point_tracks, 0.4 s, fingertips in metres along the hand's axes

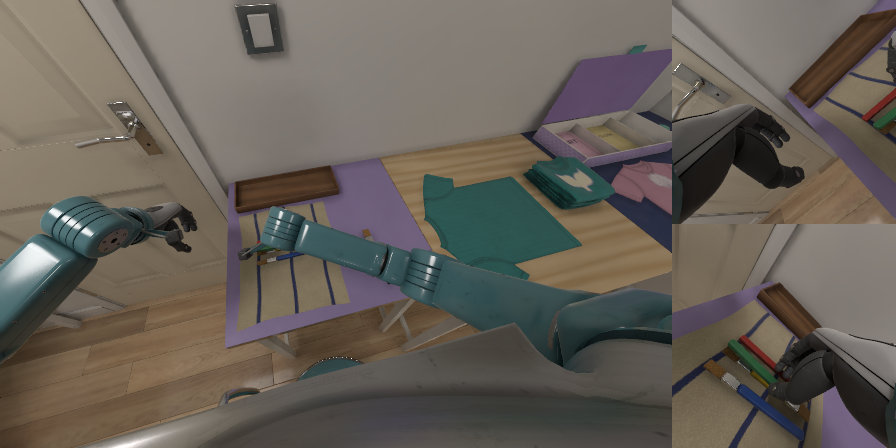R -138 44 618, 0 58 81, -28 -78 56, 19, tips 15 30 125, 21 64 126, 4 64 126. L -353 32 537, 0 58 81, 21 79 -57, 44, tips 15 -18 124, 21 -77 125, 4 -77 125. Base. Camera 569, 0 -58 -82
0: (275.6, 212.0, 0.521)
1: (286.0, 244.9, 0.608)
2: (283.9, 233.4, 0.629)
3 thumb: (0.015, 0.030, 0.125)
4 index: (0.021, 0.064, 0.126)
5 middle: (0.004, 0.064, 0.126)
10: (154.6, 203.8, 0.439)
11: (185.2, 247.9, 0.518)
12: (189.5, 225.6, 0.555)
13 thumb: (0.015, -0.018, 0.124)
14 index: (0.021, -0.077, 0.125)
15 middle: (0.004, -0.077, 0.125)
base: (0.000, 0.000, 0.000)

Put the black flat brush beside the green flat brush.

0: (298.1, 209.1, 0.502)
1: (308.5, 243.2, 0.589)
2: (300.0, 231.9, 0.610)
3 thumb: (0.015, 0.027, 0.125)
4 index: (0.021, 0.066, 0.126)
5 middle: (0.005, 0.066, 0.126)
10: (154.7, 203.6, 0.439)
11: (185.3, 247.9, 0.518)
12: (189.6, 225.4, 0.555)
13 thumb: (0.016, -0.017, 0.124)
